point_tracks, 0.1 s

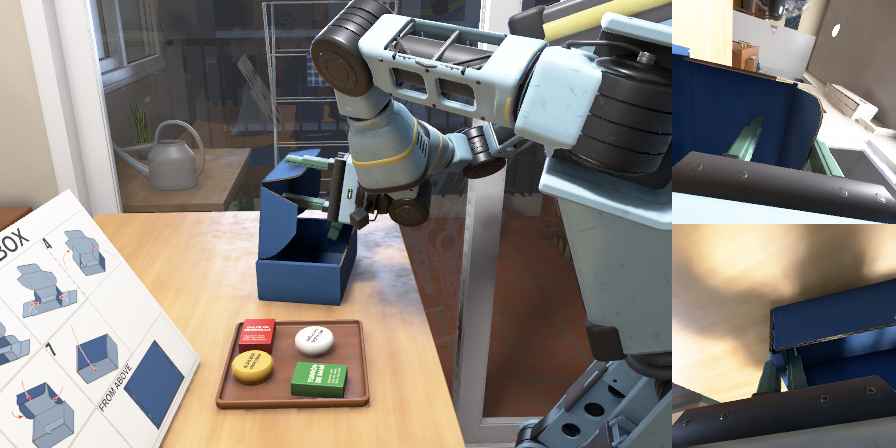R -3 16 1177, -34 85 40, -17 36 -92, 9. L -77 -77 998, -98 -17 9, 13 -92 -38, 58. Base. Camera 496, -1 -93 -37
0: (354.6, 179.1, 1.130)
1: (334.9, 228.5, 1.190)
2: (332.6, 233.7, 1.164)
10: (358.5, 189.9, 0.987)
11: (292.4, 156.5, 0.983)
12: (288.0, 199.3, 1.013)
base: (0.000, 0.000, 0.000)

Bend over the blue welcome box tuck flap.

0: (354.3, 182.4, 1.132)
1: (334.6, 232.4, 1.189)
2: (333.0, 236.1, 1.171)
10: (380.4, 187.2, 0.964)
11: (308.5, 160.4, 0.964)
12: (310.8, 210.6, 0.997)
